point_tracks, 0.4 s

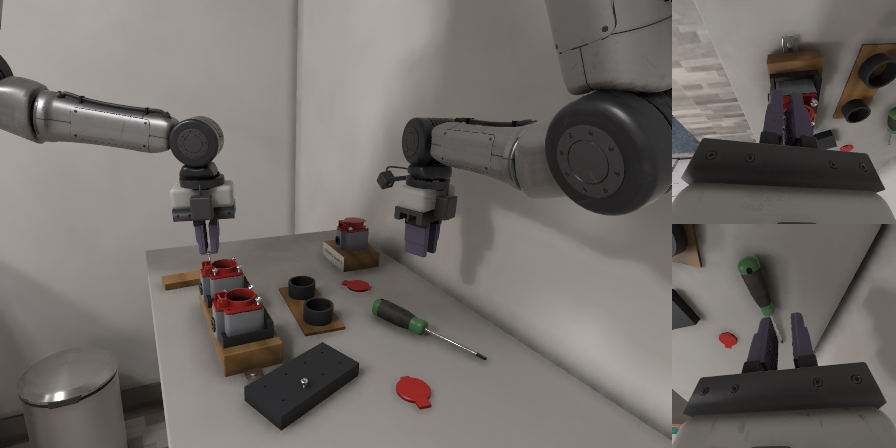R 143 36 703, -4 95 30, 70 -19 69, 19. L -215 34 709, 0 95 32, 98 -6 17, 7. Base. Camera 372, 4 -95 -30
0: (427.5, 174.0, 0.667)
1: (413.3, 247.0, 0.689)
2: (426.2, 241.9, 0.716)
10: (200.7, 173.1, 0.671)
11: (216.5, 242.2, 0.711)
12: (199.8, 243.3, 0.707)
base: (0.000, 0.000, 0.000)

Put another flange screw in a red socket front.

0: (427.5, 173.9, 0.667)
1: (413.4, 247.0, 0.689)
2: (426.2, 241.8, 0.716)
10: (201.4, 176.4, 0.672)
11: (215.1, 245.3, 0.712)
12: (202.6, 246.2, 0.709)
